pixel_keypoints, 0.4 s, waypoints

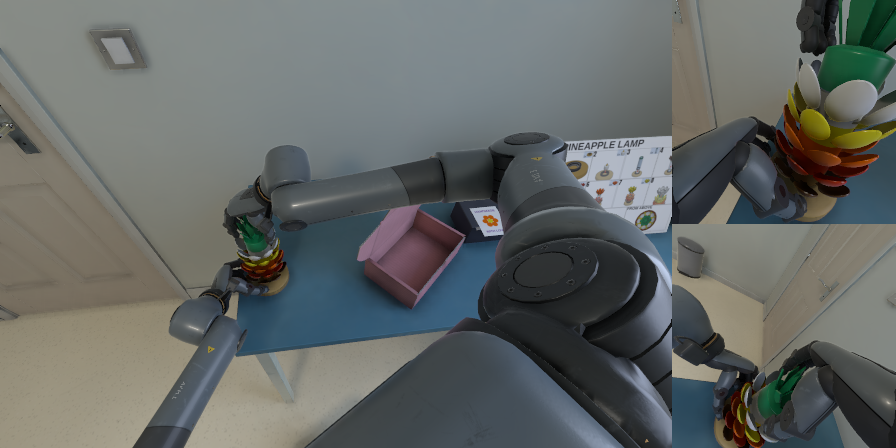R -181 22 674, 1 64 77, -94 -26 23, 61, tips 16 8 124, 27 85 125, 6 85 125, -16 85 121. L -206 138 789, 59 14 79, 61 57 -55, 43, tips 18 -5 123, 27 -84 125, 6 -44 73, -13 -41 65. Base. Head -35 50. Camera 720, 0 -64 -76

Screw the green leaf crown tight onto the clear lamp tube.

R404453507436505533397519479t500500500i500500500m500501500r500500500 L378584517425597516415575512t499499500i500501500m500500500r500500499 E501500
